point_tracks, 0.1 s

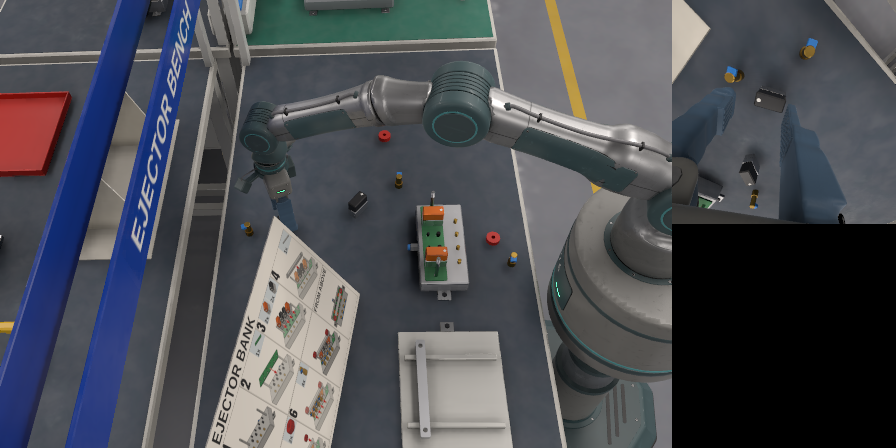R -123 -41 1419, 6 56 83, -35 -77 54, 58. Base. Camera 1227, -6 -56 -83
0: (271.4, 170.2, 1.320)
1: (284.4, 218.1, 1.398)
2: (273.6, 191.3, 1.441)
base: (0.000, 0.000, 0.000)

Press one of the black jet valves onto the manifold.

0: (271.6, 171.2, 1.324)
1: (284.5, 218.9, 1.402)
2: (273.7, 192.2, 1.445)
